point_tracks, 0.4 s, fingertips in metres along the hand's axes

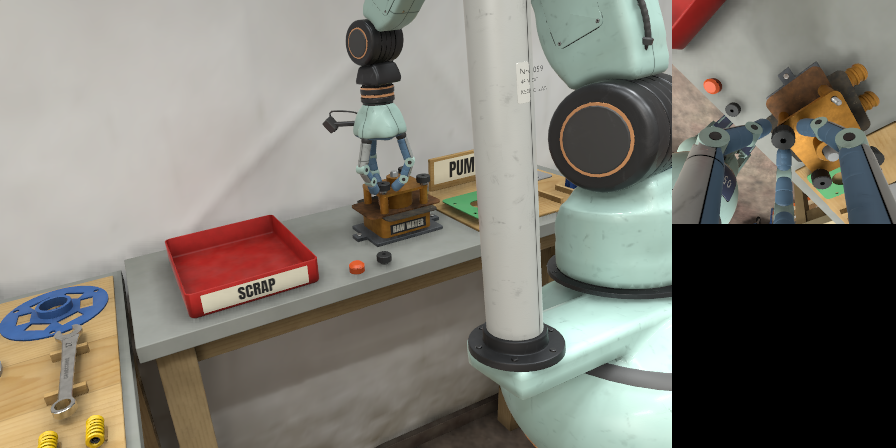R 87 -76 946, 9 92 37, 67 -33 67, 32, tips 0 -24 146, 21 12 147, -21 12 147. Base. Camera 408, -9 -92 -38
0: (377.9, 118.1, 0.901)
1: (373.0, 186.4, 0.928)
2: (389.9, 178.6, 0.963)
3 thumb: (0.000, -0.024, 0.146)
4 index: (0.021, 0.012, 0.147)
5 middle: (-0.021, 0.012, 0.147)
base: (0.000, 0.000, 0.000)

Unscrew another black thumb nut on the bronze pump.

0: (377.9, 118.2, 0.900)
1: (368.0, 183.2, 0.949)
2: (395.8, 181.6, 0.942)
3 thumb: (0.000, -0.023, 0.146)
4 index: (0.020, 0.012, 0.147)
